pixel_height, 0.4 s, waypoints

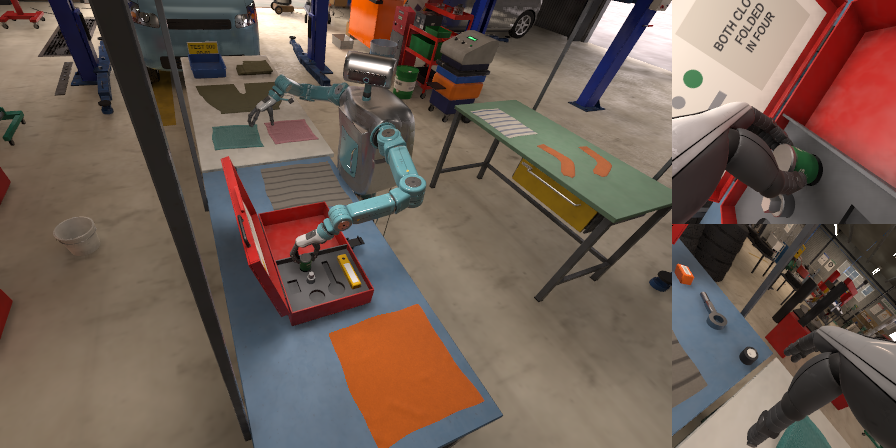R -301 812 1563, -14 98 -11, -79 -18 -59, 96, tips 15 -12 123, 21 106 124, 4 106 125. L -28 926 788, -2 99 -12, 99 3 11, 34, tips 16 -19 124, 21 -68 125, 4 -70 125. Base. Camera 1030, 6 68 73, 100 -9 0

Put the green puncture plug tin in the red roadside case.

R261123218500500500500t500500500i500500500m500500500 L304258105508500496485t502480495i499514496m500506498
